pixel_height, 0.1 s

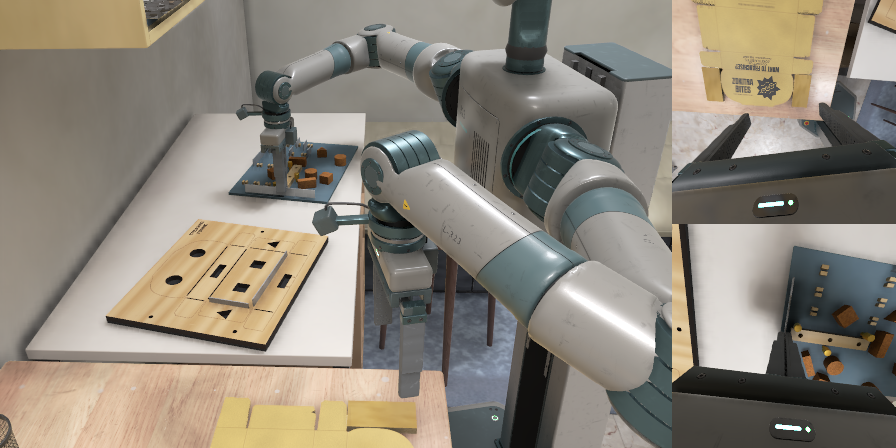R -157 725 1456, 0 100 0, 24 0 97, 1. L 62 554 633, 0 100 0, -16 0 99, 128. Base. Camera 761, -1 50 87, 100 3 0

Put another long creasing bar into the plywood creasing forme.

R280176063500500500499 L394348207500500500500 B500500500
